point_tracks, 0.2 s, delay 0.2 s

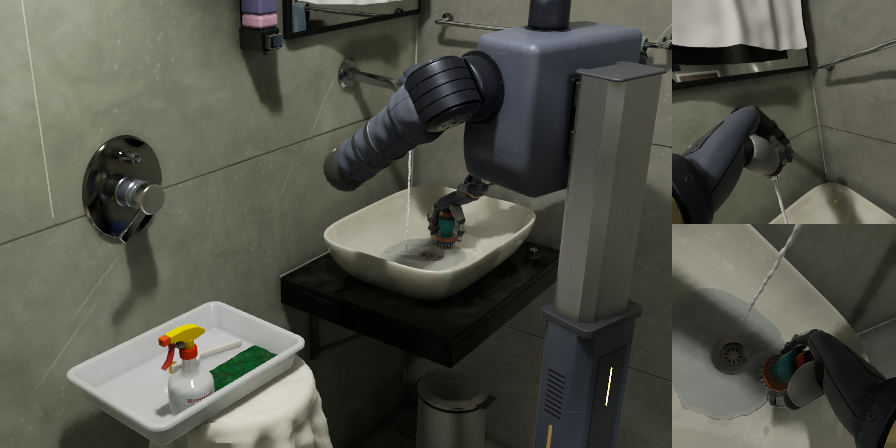R 297 26 2175, 0 92 39, -79 -24 57, 61, tips 15 10 125, 21 86 126, 4 86 125, -13 85 122, -28 86 110. L 221 -323 1992, 18 35 92, 45 80 -39, 0, tips 16 -37 122, 16 -56 124, 7 -45 62, -10 -43 56, -22 -42 51. Base. Camera 1622, 0 -93 -38
0: (447.9, 190.7, 2.129)
1: (458.7, 236.3, 2.152)
2: (432.6, 228.9, 2.199)
3: (0.015, 0.010, 0.125)
4: (0.021, 0.086, 0.126)
5: (0.004, 0.086, 0.125)
6: (-0.013, 0.085, 0.122)
7: (-0.028, 0.086, 0.110)
10: (420.9, 65.8, 1.882)
11: (427.0, 94.7, 1.988)
12: (422.9, 88.7, 1.996)
13: (0.016, -0.037, 0.122)
14: (0.016, -0.056, 0.124)
15: (0.007, -0.045, 0.062)
16: (-0.010, -0.043, 0.056)
17: (-0.022, -0.042, 0.051)
base: (0.000, 0.000, 0.000)

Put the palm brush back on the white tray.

0: (447.9, 191.0, 2.129)
1: (454.5, 235.5, 2.160)
2: (436.7, 230.4, 2.191)
3: (0.017, 0.043, 0.118)
4: (0.020, 0.067, 0.123)
5: (0.004, 0.075, 0.123)
6: (-0.013, 0.079, 0.122)
7: (-0.028, 0.081, 0.110)
10: (421.3, 66.8, 1.885)
11: (427.4, 95.8, 1.990)
12: (423.4, 89.8, 1.998)
13: (0.018, -0.048, 0.119)
14: (0.019, -0.042, 0.118)
15: (0.006, -0.045, 0.063)
16: (-0.011, -0.042, 0.056)
